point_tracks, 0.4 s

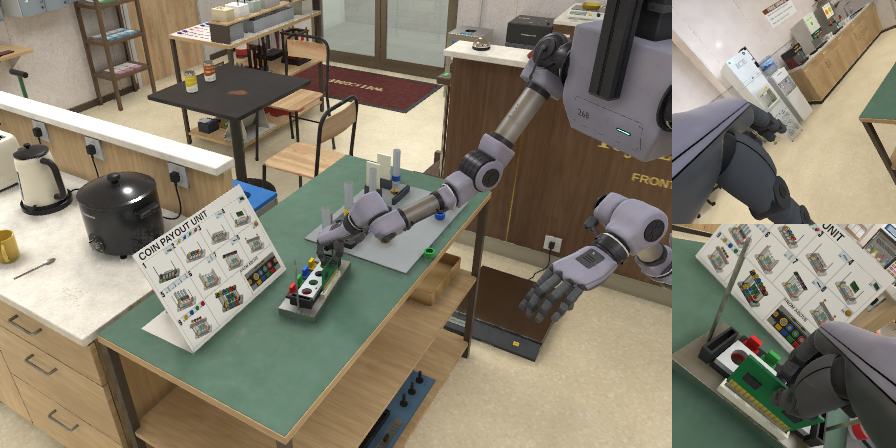R -16 112 1696, -3 84 54, -96 -17 22, 0, tips 15 41 124, 21 55 125, 5 53 126, -12 43 56, -28 41 50. L 405 155 1136, -29 86 41, 85 4 53, 96, tips 15 12 123, 26 -105 124, 5 -106 125, -16 -106 122, -40 -102 103. Base. Camera 1116, -3 -84 -53
0: (330.1, 227.1, 1.632)
1: (332.6, 263.4, 1.694)
2: (325.8, 262.1, 1.698)
3: (0.015, 0.041, 0.124)
4: (0.021, 0.055, 0.125)
5: (0.005, 0.053, 0.126)
6: (-0.012, 0.043, 0.056)
7: (-0.028, 0.041, 0.050)
10: (577.8, 251.7, 1.087)
11: (568.3, 304.0, 1.167)
12: (527.8, 306.0, 1.106)
13: (0.015, 0.012, 0.123)
14: (0.026, -0.105, 0.124)
15: (0.005, -0.106, 0.125)
16: (-0.016, -0.106, 0.122)
17: (-0.040, -0.102, 0.103)
base: (0.000, 0.000, 0.000)

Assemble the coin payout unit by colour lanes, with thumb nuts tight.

0: (330.1, 228.6, 1.634)
1: (332.8, 264.8, 1.696)
2: (325.9, 263.5, 1.701)
3: (0.019, 0.071, 0.110)
4: (0.020, 0.038, 0.117)
5: (0.005, 0.037, 0.117)
